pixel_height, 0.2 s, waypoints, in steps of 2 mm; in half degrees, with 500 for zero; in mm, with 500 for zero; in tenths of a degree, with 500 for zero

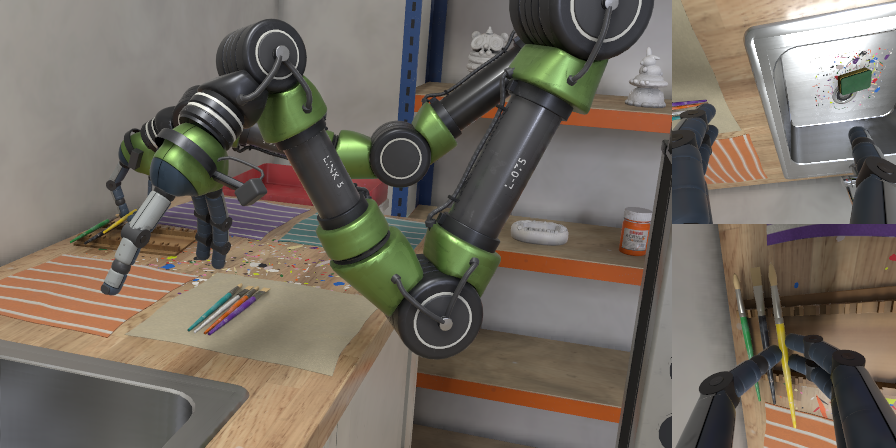R -352 370 1350, -28 95 15, 94 31 -18, 3, tips 0 -10 145, 12 9 147, -12 10 146. L -164 267 772, -24 97 7, -50 -6 -86, 126, tips 0 75 145, 12 -74 147, -12 -74 147. Base. Camera 1330, 1 27 96, 100 -5 0

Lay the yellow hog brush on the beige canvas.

R130206488501500501497t500510496i500491496m500493497 L166264532500500500500 B500500500
